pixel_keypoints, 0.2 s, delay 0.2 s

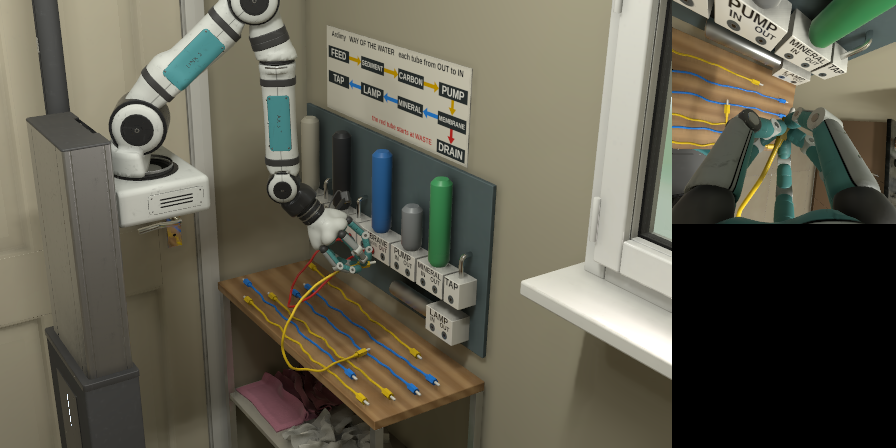R 56 85 2111, 68 68 27, -5 41 -91, 10, tips 0 -9 141, 15 -6 145, 7 9 143, -10 15 143, -13 -8 144. Base. Camera 1956, -1 -93 -38

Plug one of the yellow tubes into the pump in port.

R493517532521553548525566546t500521484i464513466m480473470r522470470l534516467 B500500500
